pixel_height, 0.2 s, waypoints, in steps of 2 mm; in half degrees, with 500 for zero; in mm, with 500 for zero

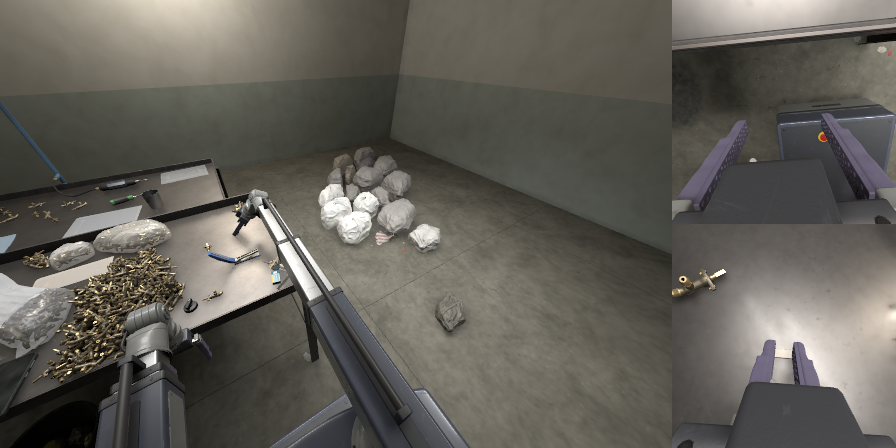R -458 662 793, -61 79 6, 10 0 99, 18. L -416 713 261, 0 100 0, 87 0 49, 80. Camera 1378, 0 61 79, 100 0 0

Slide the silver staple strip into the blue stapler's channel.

R234227367500500501497 L188360342
